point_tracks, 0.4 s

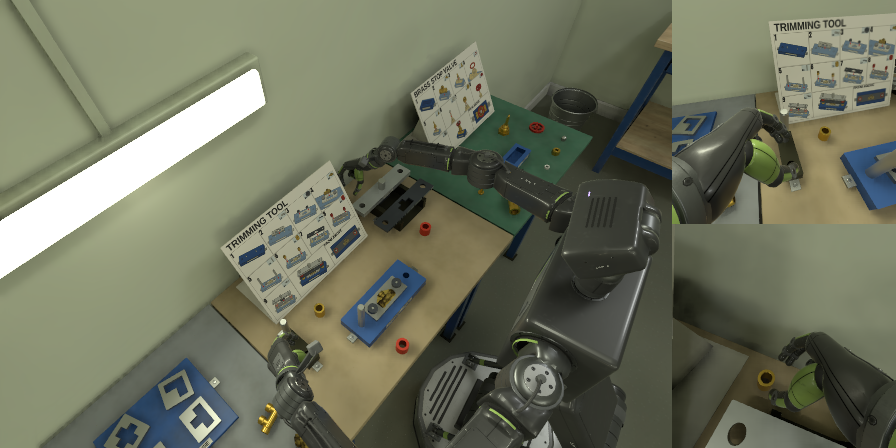R 44 -127 1444, -19 79 58, -73 -50 45, 46, tips 15 16 124, 24 77 125, 6 77 125, -10 40 66, -21 39 60. L -88 310 1041, 38 12 92, 80 46 -39, 40, tips 15 -19 124, 23 -74 125, 7 -74 125, -10 -40 66, -21 -39 59. Base. Camera 1143, -6 -60 -79
0: (355.1, 156.3, 1.374)
1: (354.8, 191.2, 1.429)
2: (340.7, 182.4, 1.459)
3: (0.015, 0.016, 0.124)
4: (0.024, 0.077, 0.125)
5: (0.006, 0.077, 0.125)
6: (-0.010, 0.040, 0.066)
7: (-0.021, 0.039, 0.060)
10: (276.0, 354.0, 0.931)
11: (309.4, 352.9, 1.029)
12: (291.3, 339.1, 1.053)
13: (0.015, -0.019, 0.124)
14: (0.023, -0.074, 0.125)
15: (0.007, -0.074, 0.125)
16: (-0.010, -0.040, 0.066)
17: (-0.021, -0.039, 0.059)
base: (0.000, 0.000, 0.000)

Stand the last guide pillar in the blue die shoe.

0: (355.2, 156.1, 1.375)
1: (354.8, 191.0, 1.429)
2: (340.7, 182.2, 1.459)
4: (0.024, 0.076, 0.125)
5: (0.006, 0.078, 0.125)
7: (-0.021, 0.039, 0.059)
10: (241.1, 345.3, 0.962)
11: (280.1, 343.9, 1.054)
12: (264.5, 329.4, 1.080)
16: (-0.010, -0.040, 0.065)
17: (-0.021, -0.039, 0.060)
